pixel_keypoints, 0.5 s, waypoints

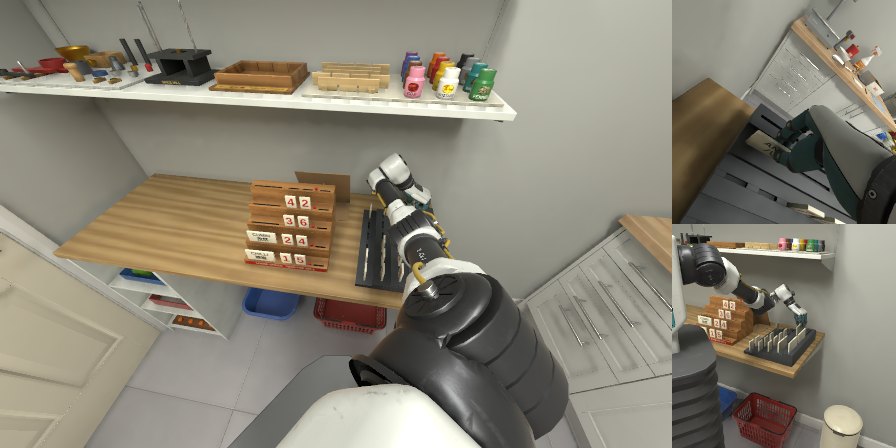R 307 -54 869, 6 70 71, 99 8 -15, 4, tips 15 36 125, 24 55 126, 7 55 126, -10 40 66, -21 39 60. Base. Head -45 46. Camera 686, 0 -69 -72

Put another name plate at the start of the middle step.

R585431477576471478580470480t501516495i499496497m499493496r500500495l500500497 B500500500 E501500
